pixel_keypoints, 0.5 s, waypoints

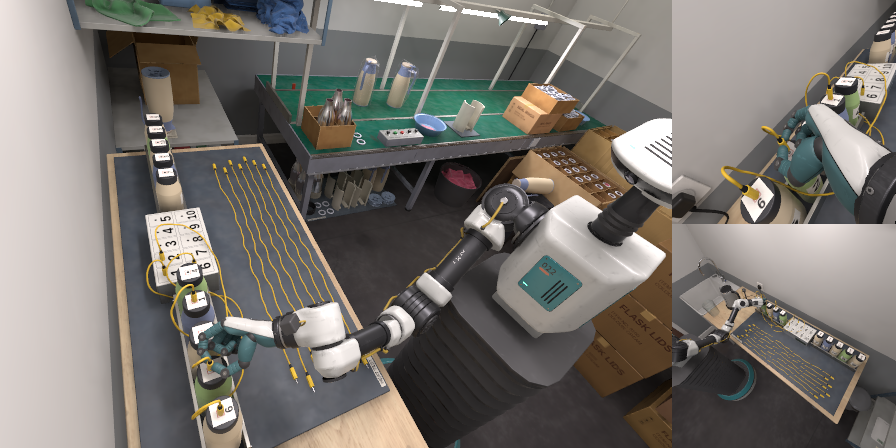R -231 260 615, -65 74 -15, -74 -58 33, 0, tips 18 36 106, 21 58 107, 7 45 63, -10 43 56, -22 42 51. Base. Camera 870, 21 -70 -68

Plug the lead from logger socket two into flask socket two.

R417635511375718508370709505t502519488i501483488m500500499r500500500l500500500 B500500500
